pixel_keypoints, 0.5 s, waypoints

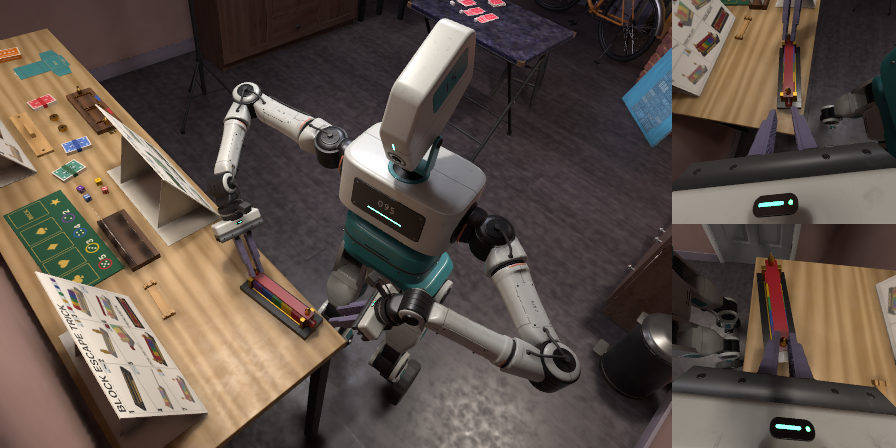R -227 131 1321, 30 91 30, -80 41 -44, 15. L 7 229 1155, -60 23 76, 50 -63 59, 27. Base. Camera 1192, 8 -65 -76

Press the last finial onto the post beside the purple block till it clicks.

R404508496427559499411572494 B500500500
